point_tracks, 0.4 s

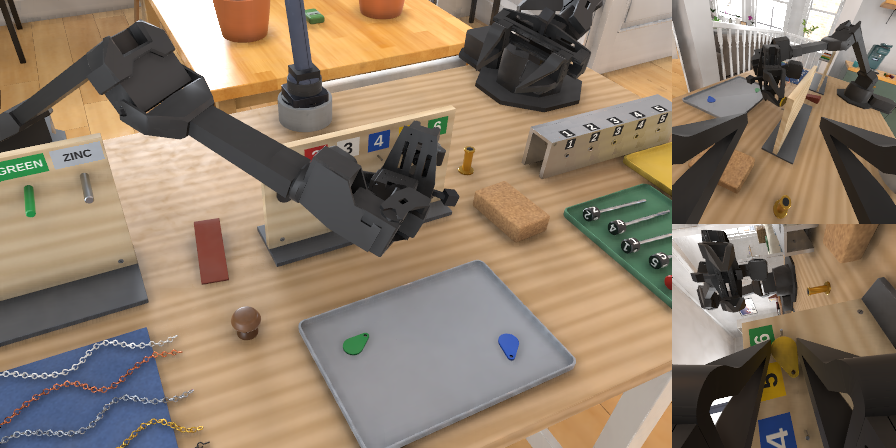R 122 -95 788, 35 -49 79, -17 80 57, 23. L 233 -209 829, -71 63 -32, -70 -57 43, 66. Camera 558, 1 -77 -64
0: (402.4, 193.1, 0.693)
1: (430.0, 138.6, 0.776)
2: (421.8, 166.4, 0.801)
10: (550.0, 30.8, 0.867)
11: (475.2, 61.5, 0.848)
12: (525.0, 89.8, 0.811)

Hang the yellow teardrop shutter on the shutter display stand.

0: (400.9, 191.5, 0.694)
1: (428.6, 138.3, 0.778)
2: (421.1, 164.1, 0.800)
10: (549.9, 30.6, 0.867)
11: (475.2, 61.5, 0.848)
12: (524.9, 89.7, 0.811)
